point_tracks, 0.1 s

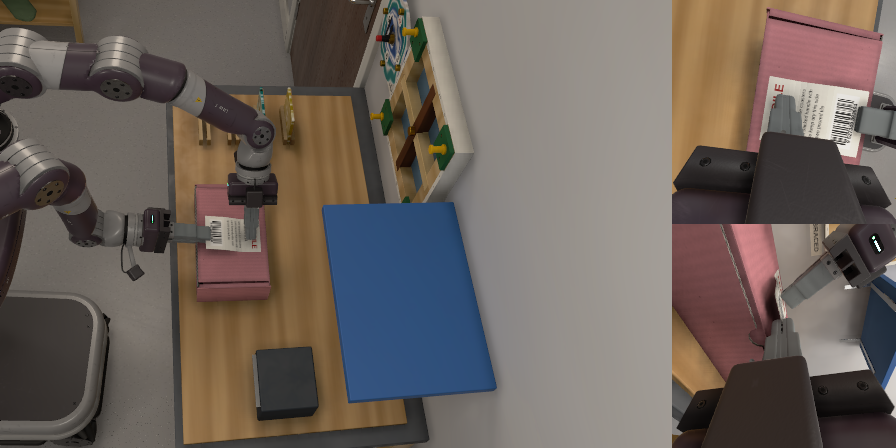R -266 21 1454, 94 7 34, 33 -48 -81, 0. L -175 16 1476, -9 88 47, -98 1 -22, 0. Base. Camera 2265, 19 -47 -86
0: (141.9, 229.6, 1.413)
1: (202.2, 235.8, 1.462)
2: (204.0, 231.2, 1.445)
10: (251.9, 177.6, 1.419)
11: (244.8, 230.7, 1.474)
12: (254.6, 230.5, 1.478)
base: (0.000, 0.000, 0.000)

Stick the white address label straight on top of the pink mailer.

0: (141.9, 229.3, 1.413)
1: (201.6, 237.2, 1.468)
2: (204.7, 229.3, 1.440)
10: (251.9, 178.6, 1.421)
11: (244.7, 231.5, 1.476)
12: (254.4, 231.4, 1.480)
